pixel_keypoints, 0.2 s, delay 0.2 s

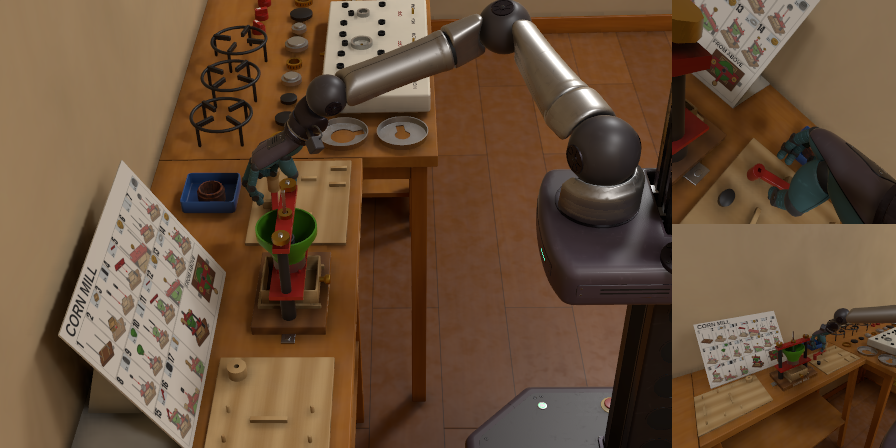R -120 -55 1998, 4 78 62, -100 6 -1, 39, tips 15 20 125, 24 74 125, 7 74 125, -10 40 66, -22 39 59. Base. Camera 1279, -5 -78 -63

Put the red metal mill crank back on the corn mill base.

R434402511455475511424479510t500500500i501500500m500500500r500500500l500500500 B500500500
